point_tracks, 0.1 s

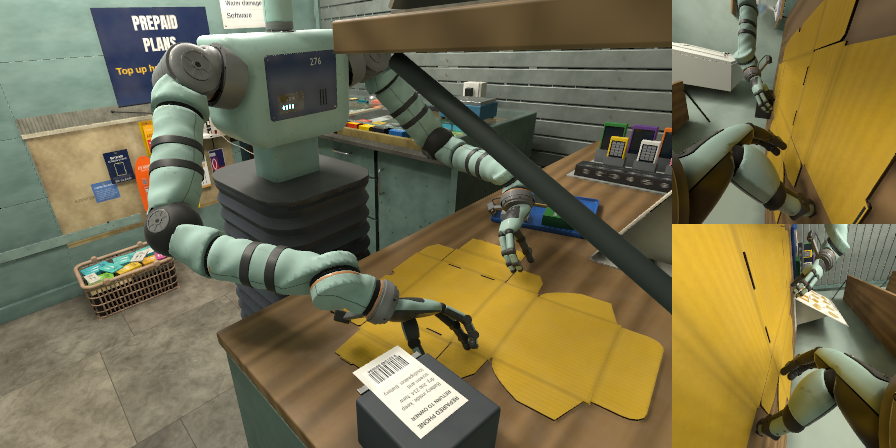R 165 194 582, 49 86 -15, 84 -43 32, 61, tips 11 4 105, 18 77 106, 4 80 105. L 375 77 795, 32 94 -10, 70 -16 70, 68, tips 13 1 105, 18 -80 106, 4 -81 105. Base. Camera 1311, -6 -90 -43
0: (404.9, 283.4, 0.601)
1: (426.0, 370.2, 0.569)
2: (467.6, 340.6, 0.595)
3: (0.011, 0.004, 0.105)
4: (0.018, 0.077, 0.106)
5: (0.004, 0.080, 0.105)
10: (500.0, 205.1, 0.808)
11: (529.3, 256.3, 0.826)
12: (512.9, 266.3, 0.765)
13: (0.013, 0.001, 0.105)
14: (0.018, -0.080, 0.106)
15: (0.004, -0.081, 0.105)
base: (0.000, 0.000, 0.000)

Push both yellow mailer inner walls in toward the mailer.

0: (404.7, 285.3, 0.601)
1: (423.4, 373.7, 0.569)
2: (469.1, 341.2, 0.598)
3: (0.013, -0.003, 0.104)
4: (0.018, 0.080, 0.105)
5: (0.003, 0.080, 0.105)
10: (499.6, 206.5, 0.810)
11: (529.0, 257.4, 0.829)
12: (512.4, 267.7, 0.767)
13: (0.013, 0.002, 0.104)
14: (0.018, -0.080, 0.105)
15: (0.003, -0.081, 0.105)
